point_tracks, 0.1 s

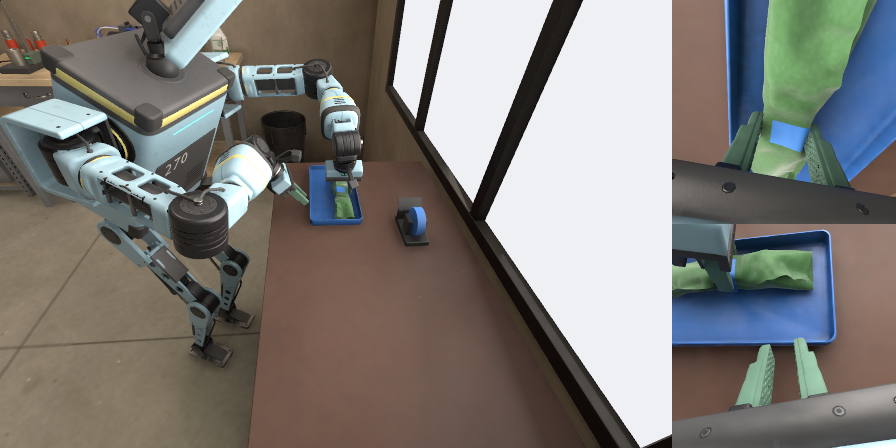R -100 -79 954, 56 51 66, 27 64 -72, 22. L 19 -112 1053, -5 53 85, -100 2 -7, 42. Base. Camera 634, 3 -76 -65
0: (274.8, 172.5, 0.876)
1: (300.6, 192.9, 0.969)
2: (303.3, 200.9, 0.939)
10: (343.1, 164.6, 0.951)
11: (331.3, 189.4, 1.050)
12: (349.8, 189.2, 1.055)
base: (0.000, 0.000, 0.000)

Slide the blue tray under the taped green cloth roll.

0: (274.7, 172.5, 0.875)
1: (300.5, 192.9, 0.969)
2: (303.2, 200.9, 0.939)
10: (338.9, 166.4, 0.953)
11: (328.9, 191.0, 1.052)
12: (344.6, 190.8, 1.056)
